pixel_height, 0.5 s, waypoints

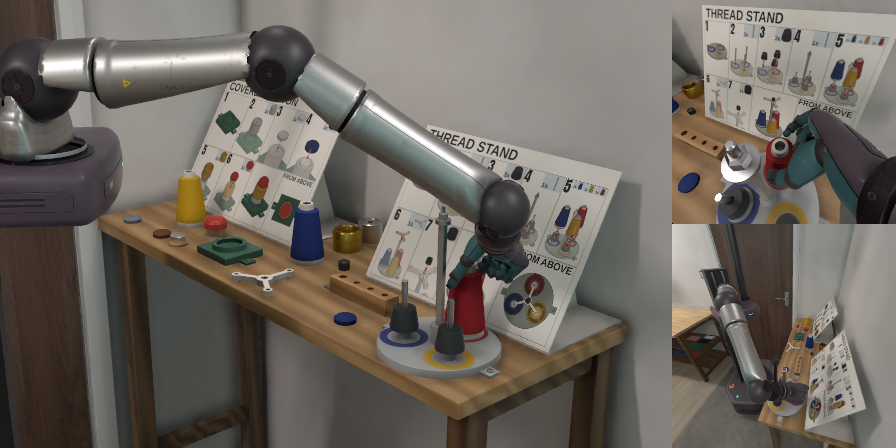R 206 563 1414, -41 82 40, 71 1 71, 39, tips 15 10 125, 15 83 125, 7 43 71, -10 41 62, -22 40 56. Base. Camera 674, 0 32 95, 100 0 0

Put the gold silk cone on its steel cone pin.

R477258139500501500501t500500500i500500500m500500503r500500504l501500504 B500500500
